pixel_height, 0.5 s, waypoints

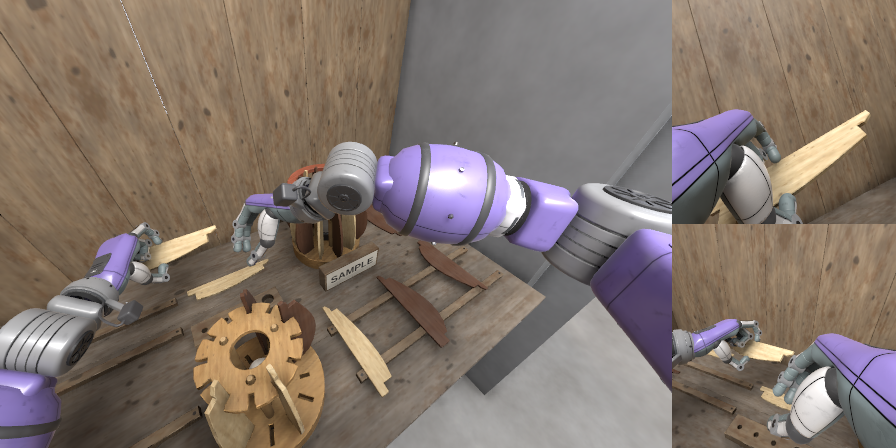R -147 309 296, -45 85 -28, -63 -8 78, 20, tips 15 29 125, 24 64 125, 6 64 125, -10 40 66. L -349 380 356, 13 71 69, 32 63 -71, 24, tips 16 -20 106, 17 -74 108, 6 -45 64, -10 -42 56. Base. Camera 557, 0 64 77, 100 0 0

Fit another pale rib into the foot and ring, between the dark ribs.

R240242239449558519499t500500500i500500500m500501500r500500500 L164254177500500500484t500494498i501507498m500500500r500500500
